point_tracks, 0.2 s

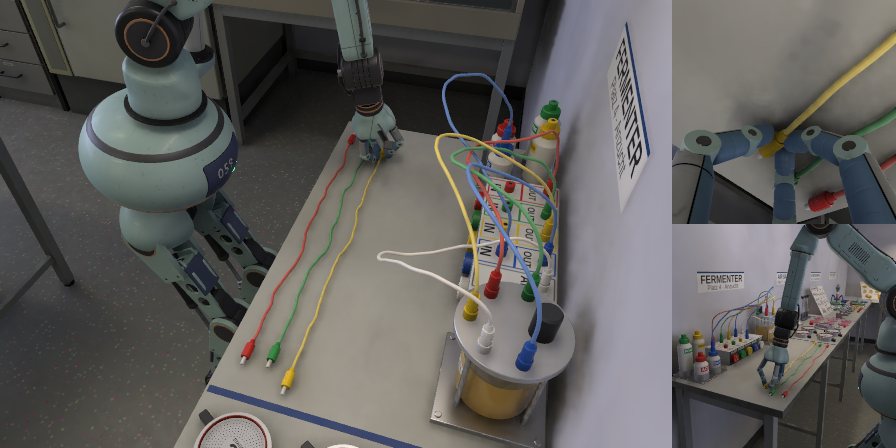R 101 -163 1250, 20 55 81, -96 -3 26, 8, tips 0 -18 144, 6 5 141, -8 6 142. Base. Camera 756, -1 -72 -69
0: (371.0, 116.0, 1.153)
1: (384.6, 152.8, 1.247)
2: (372.7, 152.8, 1.254)
3: (0.000, -0.018, 0.144)
4: (0.006, 0.005, 0.141)
5: (-0.008, 0.006, 0.142)
base: (0.000, 0.000, 0.000)

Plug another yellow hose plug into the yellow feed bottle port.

0: (371.2, 115.8, 1.153)
1: (384.3, 152.8, 1.247)
2: (371.9, 152.7, 1.254)
3: (0.000, 0.007, 0.130)
4: (-0.016, -0.009, 0.123)
5: (0.016, -0.009, 0.122)
